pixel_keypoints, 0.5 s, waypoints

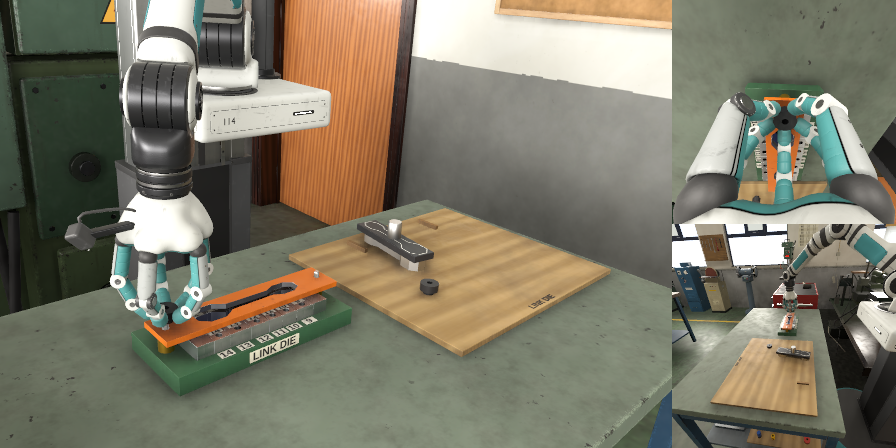R -203 101 731, -8 92 38, 15 -36 92, 23, tips 0 -20 145, 20 -7 146, 12 16 145, -10 15 145, -17 -6 146. Base. Camera 457, 6 -93 -36

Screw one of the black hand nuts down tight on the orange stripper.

R330492503327637513337620494t501509495i486505492m497485493r503492496l510506494 B500500500
